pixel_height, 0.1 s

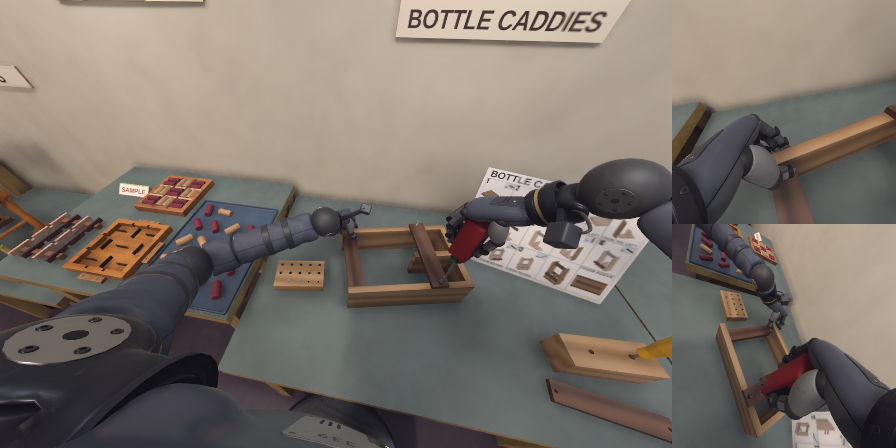R 267 366 285, 0 100 -1, -66 0 75, 36, tips 16 21 124, 21 73 125, 4 71 125, -13 69 121, -27 68 109. L 62 566 488, 43 90 3, 6 0 -100, 13, tips 15 -30 124, 21 -58 125, 5 -59 125, -13 -60 121, -28 -58 109. Base. Head 20 47. Camera 652, 0 73 68, 100 0 0

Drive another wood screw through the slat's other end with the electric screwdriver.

R463242288500500500485t501535488i499478494m500489496r501494498l500500500 L354232086500500500487t502484495i499507498m499504498r500501499l501502499 B500500500
